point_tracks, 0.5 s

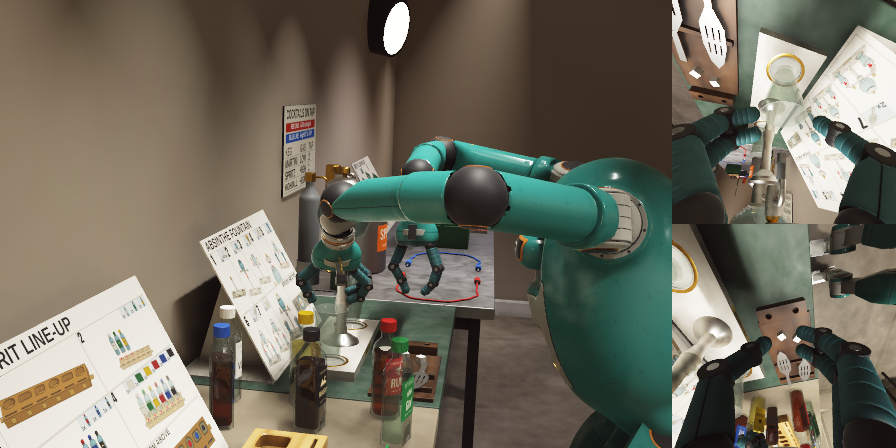R 169 133 1689, -1 100 2, 94 2 -34, 26, tips 0 -22 146, 12 21 147, -12 21 147. L -6 143 1534, -6 77 63, -100 -1 -8, 54, tips 0 40 140, 12 -31 131, -12 -31 131. Base. Camera 555, 3 -99 -17
0: (415.8, 229.1, 1.686)
1: (404.3, 285.5, 1.697)
2: (425.7, 286.5, 1.681)
3: (0.000, -0.022, 0.146)
4: (0.012, 0.021, 0.147)
5: (-0.012, 0.021, 0.147)
10: (335.9, 250.5, 1.458)
11: (312.6, 297.4, 1.531)
12: (351.1, 297.7, 1.537)
13: (0.000, 0.040, 0.140)
14: (0.012, -0.031, 0.131)
15: (-0.012, -0.031, 0.131)
base: (0.000, 0.000, 0.000)

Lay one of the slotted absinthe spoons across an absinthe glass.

0: (418.5, 273.2, 1.553)
1: (412.4, 331.4, 1.585)
2: (432.2, 331.8, 1.573)
3: (0.000, -0.020, 0.145)
4: (0.012, 0.019, 0.147)
5: (-0.012, 0.019, 0.146)
10: (336.9, 226.3, 1.451)
11: (315.8, 274.5, 1.524)
12: (349.7, 274.9, 1.529)
13: (0.000, 0.032, 0.129)
14: (0.012, -0.029, 0.131)
15: (-0.012, -0.029, 0.131)
